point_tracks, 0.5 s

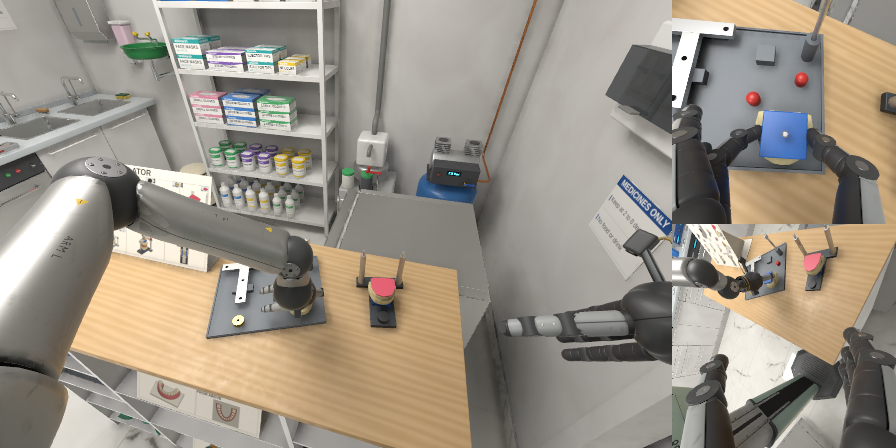R 261 135 360, -57 36 74, 82 26 51, 126, tips 0 -75 145, 23 74 147, 0 74 147, -23 74 147. L -99 192 769, -8 30 95, 99 -9 11, 46, tips 0 33 145, 23 -92 137, 0 -31 146, -23 -91 138. Base. Camera 696, 0 -78 -62
0: (685.5, 320.3, 0.272)
1: (515.1, 326.8, 0.323)
2: (568.8, 335.5, 0.398)
3: (0.000, -0.075, 0.145)
4: (0.023, 0.074, 0.147)
5: (0.000, 0.074, 0.147)
6: (-0.023, 0.074, 0.147)
10: (295.3, 292.1, 0.655)
11: (310.0, 293.8, 0.773)
12: (285.1, 296.7, 0.766)
13: (0.000, 0.033, 0.145)
14: (0.023, -0.092, 0.137)
15: (0.000, -0.031, 0.146)
16: (-0.023, -0.091, 0.138)
base: (0.000, 0.000, 0.000)

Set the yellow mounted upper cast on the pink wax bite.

0: (685.8, 320.4, 0.272)
1: (515.3, 326.9, 0.323)
2: (569.0, 335.6, 0.397)
10: (294.2, 285.4, 0.640)
11: (306.6, 288.4, 0.757)
12: (286.7, 290.7, 0.751)
13: (0.000, 0.017, 0.141)
14: (0.023, -0.079, 0.145)
15: (0.000, -0.007, 0.140)
16: (-0.023, -0.080, 0.144)
